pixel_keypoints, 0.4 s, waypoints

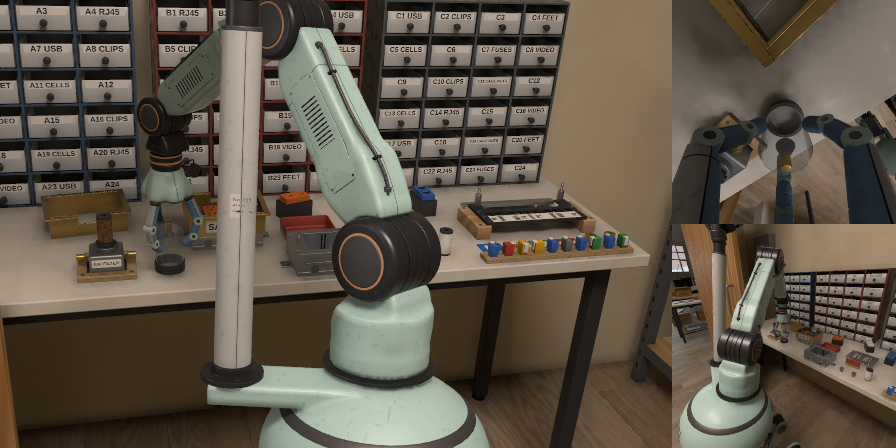R -324 29 1525, -6 91 41, 57 36 -73, 47, tips 0 -30 145, 28 16 146, -28 16 146. Base. Camera 740, 6 -91 -41

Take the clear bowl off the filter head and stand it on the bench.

R331439501325514502341535500t500497500i502501500m498501500 B500500500
